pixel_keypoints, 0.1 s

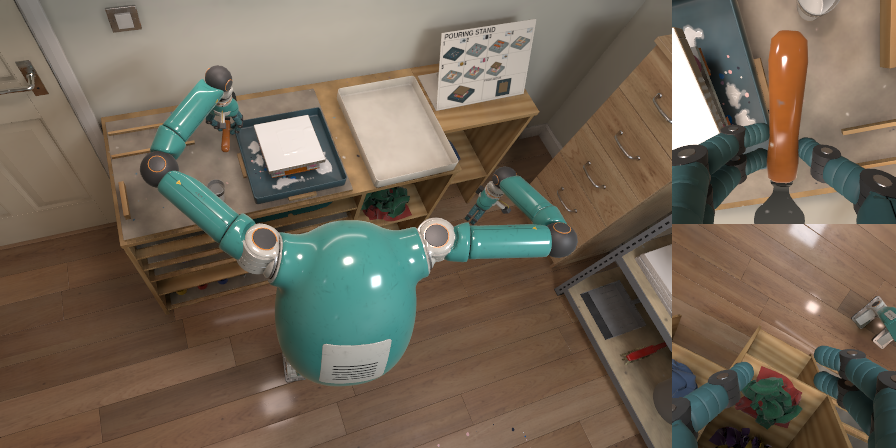R 496 -39 1718, -13 45 88, -62 66 -43, 48, tips 0 -33 145, 12 32 146, -12 32 146. L -348 -305 1531, -12 38 92, -99 -1 -13, 20, tips 0 18 145, 12 -19 146, -12 -18 146. Base. Camera 1476, 13 -45 -88

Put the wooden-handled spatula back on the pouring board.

R651457500641474499634490501t500500500i500500500m500500500 L383331514382364513389363513t500477490i500519492m500519493 B500500500
